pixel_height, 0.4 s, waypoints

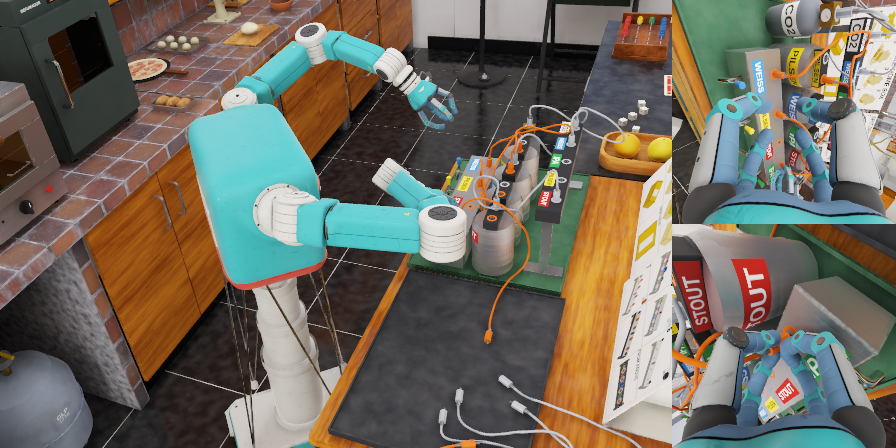R 184 1020 1345, 70 71 0, -51 51 69, 5, tips 0 -14 121, 4 0 116, 0 5 116, -14 0 122. L 208 900 1662, 68 69 -25, 72 -55 43, 36, tips 0 25 123, 25 0 123, 0 -25 123, -25 0 123. Base. Camera 1138, -7 59 80, 99 11 0

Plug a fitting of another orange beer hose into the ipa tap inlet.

R455226106500500501495t500529475i471500470m500470468r541500455 L447117237499500500501t500500500i500500500m500500500r499500500 B500500500
